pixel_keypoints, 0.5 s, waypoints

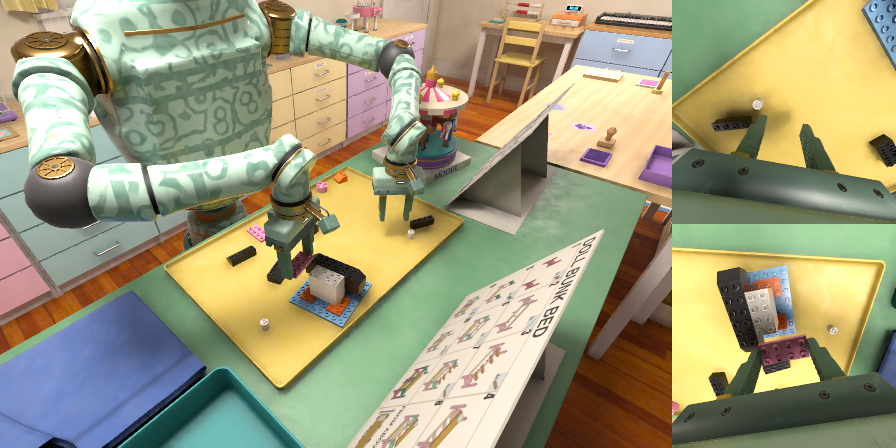R -73 70 694, 1 78 63, -46 56 -69, 63. L 140 -21 874, 1 78 62, -100 2 -2, 47. Base. Camera 598, -1 -78 -62

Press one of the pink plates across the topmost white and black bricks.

R484477533496533523476567537 L562420500 B500500500
